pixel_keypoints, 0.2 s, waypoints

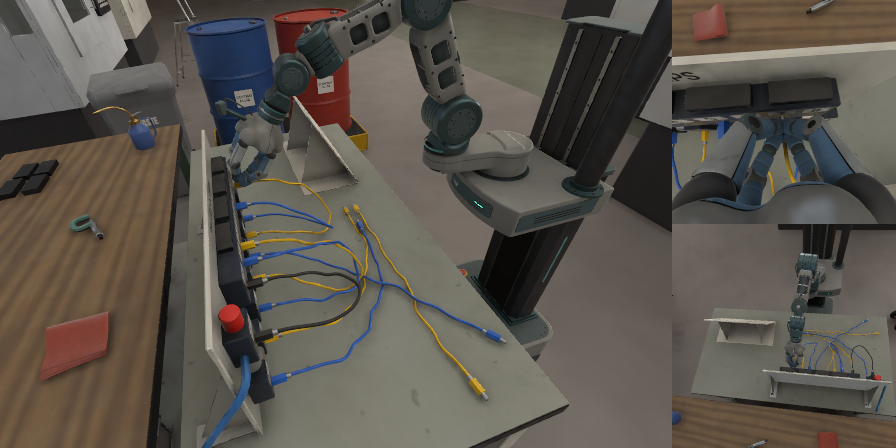R -229 -116 789, -52 73 45, 42 -24 88, 3, tips 0 -8 157, 8 0 158, 0 13 160, -15 0 160. Base. Camera 632, -6 -76 -65

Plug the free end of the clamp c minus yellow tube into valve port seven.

R424364499401427502406427495t500525482i461500467m500455464r544500465
